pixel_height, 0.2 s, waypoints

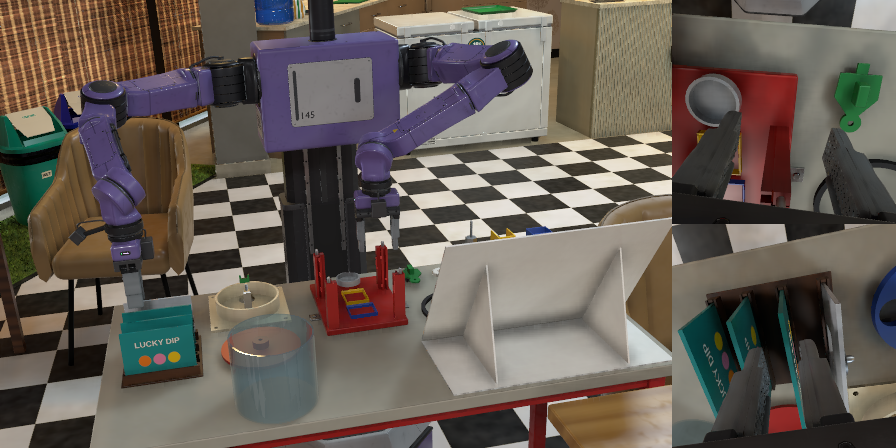R -415 637 1315, 1 100 -5, -19 5 98, 26. L 59 667 1591, 0 100 -1, 100 0 8, 64. Base. Camera 770, -2 36 93, 100 5 0

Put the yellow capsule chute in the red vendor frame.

R135297132 L405228129501497499500 B500500500
